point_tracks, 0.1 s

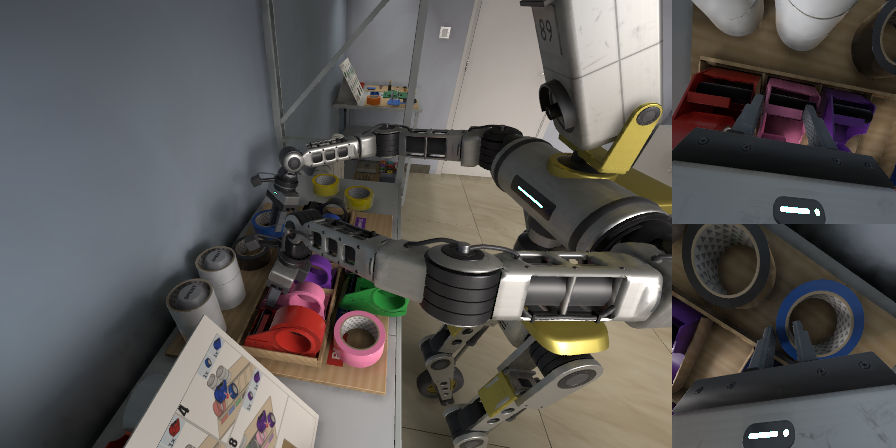R -184 3 918, -29 87 40, -57 -49 65, 26. L -135 151 689, -37 70 61, 21 -58 79, 56. Base. Camera 605, 1 -80 -59
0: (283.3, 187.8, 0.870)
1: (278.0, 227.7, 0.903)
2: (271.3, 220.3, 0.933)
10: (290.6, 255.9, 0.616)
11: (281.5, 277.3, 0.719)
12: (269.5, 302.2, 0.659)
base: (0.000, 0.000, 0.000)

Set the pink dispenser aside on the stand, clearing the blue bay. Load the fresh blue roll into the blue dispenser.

0: (283.4, 187.8, 0.870)
1: (276.1, 225.6, 0.911)
2: (273.2, 222.4, 0.924)
10: (290.7, 255.7, 0.616)
11: (279.6, 281.1, 0.709)
12: (271.6, 297.5, 0.669)
